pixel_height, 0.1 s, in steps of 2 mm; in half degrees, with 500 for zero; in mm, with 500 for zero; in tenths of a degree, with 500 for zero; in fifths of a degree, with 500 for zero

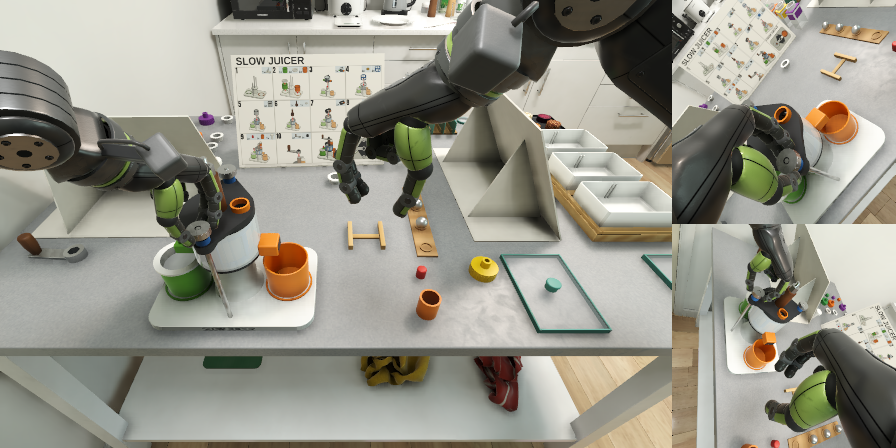R 46 208 280, 1 100 0, -82 1 57, 35, tips 15 22 125, 24 72 126, 7 72 125, -10 40 66, -22 39 60. L -183 294 325, -1 100 0, -32 -1 -95, 23, tips 15 -28 124, 24 -66 126, 6 -65 125, -10 -42 58, -22 -41 53. Base. Head 0 41. Camera 1337, 0 66 75, 100 0 0

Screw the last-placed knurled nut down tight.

R379195564500500500501t500500500i500500500m500500500r500500500l500500500 L197227521500544499485t500493499i500503499m500503499r500500501l500500500 B500500500 E500500
